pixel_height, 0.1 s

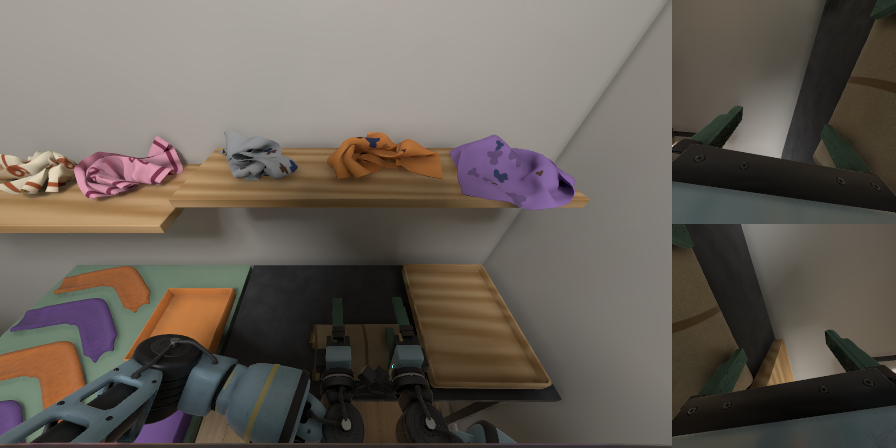R 139 532 249, 0 15 99, 1 -99 15, 110. L 3 536 250, -1 14 99, -1 99 -14, 110. Base. Head 0 42. Camera 621, 0 67 74, 100 0 0

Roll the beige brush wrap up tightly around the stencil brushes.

R392315087500500500501 L336316084500500500500 B500500500
